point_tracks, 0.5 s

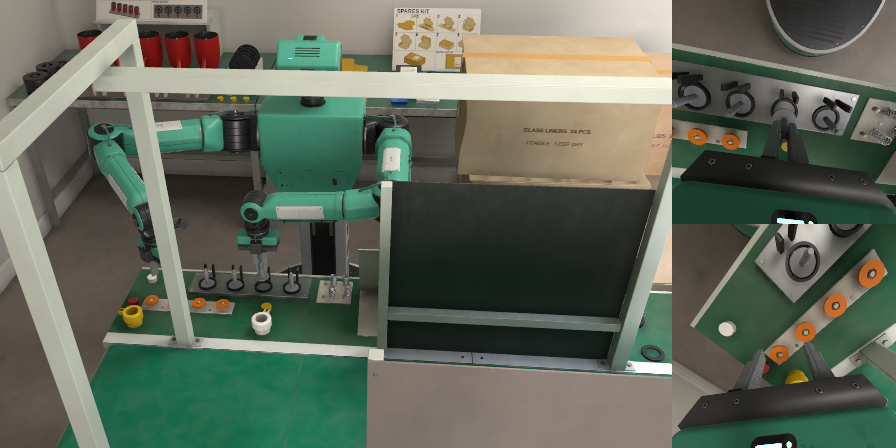R -499 149 1930, 1 83 56, 76 35 -54, 57. L -218 124 1960, 2 83 56, 100 4 -9, 10. Base. Camera 1293, -2 -83 -56
0: (154.0, 240.9, 1.862)
1: (152.6, 269.6, 1.951)
2: (169.4, 280.3, 1.909)
10: (256.8, 231.7, 1.892)
11: (265.4, 265.8, 1.958)
12: (255.1, 265.3, 1.961)
base: (0.000, 0.000, 0.000)

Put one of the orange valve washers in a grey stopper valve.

0: (140.3, 251.4, 1.860)
1: (141.2, 278.7, 1.951)
2: (153.6, 291.9, 1.902)
10: (257.0, 232.5, 1.894)
11: (264.0, 266.3, 1.961)
12: (257.0, 266.0, 1.962)
base: (0.000, 0.000, -0.001)
